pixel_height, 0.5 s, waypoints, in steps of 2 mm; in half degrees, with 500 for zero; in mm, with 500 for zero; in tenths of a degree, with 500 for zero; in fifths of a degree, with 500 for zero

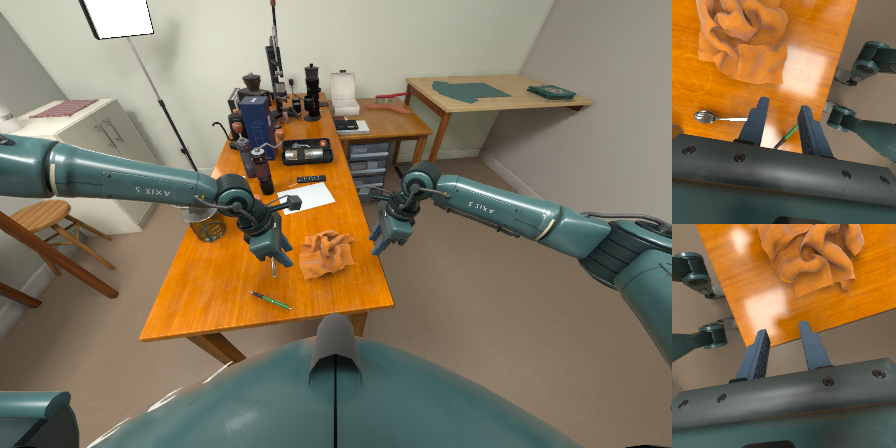R 101 449 367, -30 95 3, -3 -4 100, 36. L -120 448 330, 29 95 8, 16 3 -99, 36. Base. Head 0 46. Camera 1343, 0 72 70, 100 0 0

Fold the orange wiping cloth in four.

R351253396497498500500 L308268396497490499500 B500500500
